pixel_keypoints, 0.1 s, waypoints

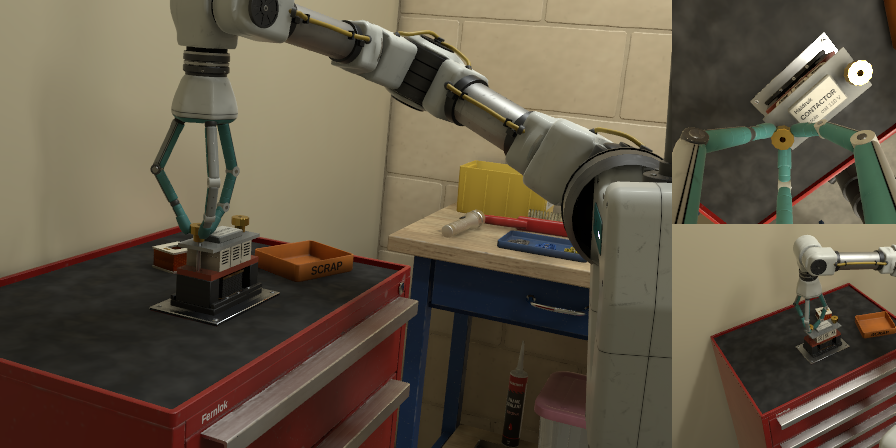R -182 5 1138, -7 97 22, 99 10 -11, 18, tips 0 -17 198, 13 7 199, -13 8 199. Base. Camera 392, 7 -97 -22

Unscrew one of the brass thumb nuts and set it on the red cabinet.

R368369498356502493372502504t500512496i484490493m513489494 B501500500
